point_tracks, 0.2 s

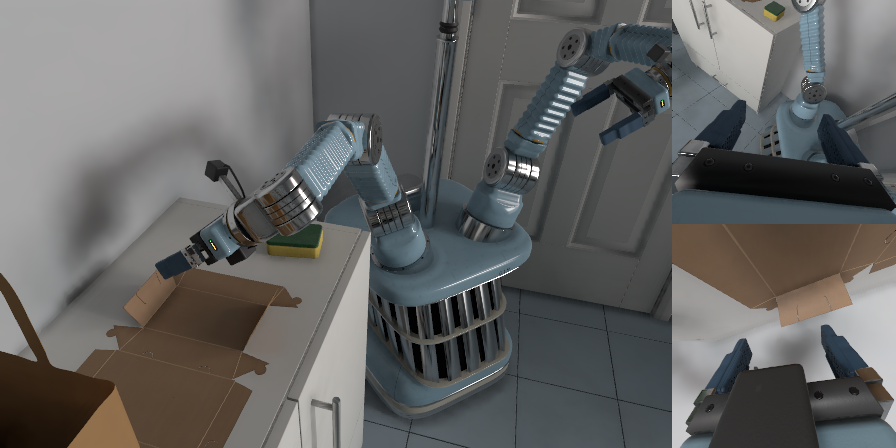R -235 45 824, -77 34 55, -39 43 -81, 94. L 498 -199 1012, -83 50 24, -19 -67 71, 94. Camera 593, -1 -81 -58
0: (237.0, 226.0, 0.758)
1: (208.0, 235.2, 0.870)
2: (163.1, 269.4, 0.778)
10: (651.6, 86.0, 0.982)
11: (575.8, 105.8, 1.052)
12: (607.9, 137.0, 0.971)

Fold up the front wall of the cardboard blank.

0: (244.0, 233.7, 0.767)
1: (206.3, 232.8, 0.872)
2: (168.9, 275.2, 0.783)
10: (651.5, 86.0, 0.983)
11: (575.7, 105.8, 1.053)
12: (607.9, 136.9, 0.971)
